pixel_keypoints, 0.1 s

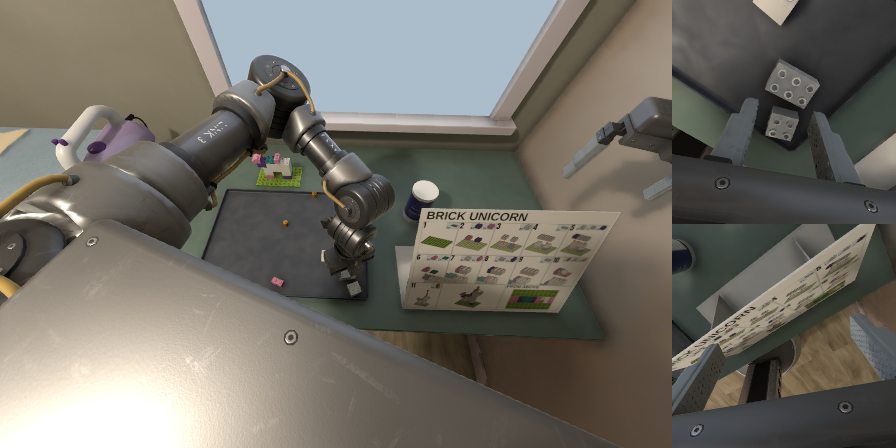R 456 -72 405, 0 53 85, 92 33 -20, 110. L 30 122 650, 0 52 85, 92 -34 21, 45. Head 23 58. Camera 694, 0 -52 -85

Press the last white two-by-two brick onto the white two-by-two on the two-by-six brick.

R860336500 L519557504526577502504590504
